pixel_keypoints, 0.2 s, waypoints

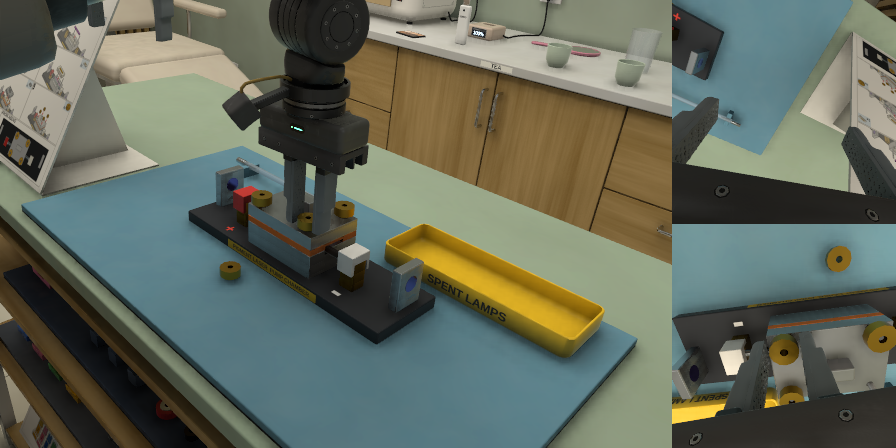R -31 -9 657, -7 88 48, -77 -35 53, 28. L -270 -261 778, -7 88 48, -87 -29 40, 110. Camera 1258, 7 -88 -48

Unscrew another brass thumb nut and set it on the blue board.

R477328500488490513456481486 L284097500259190500331212500
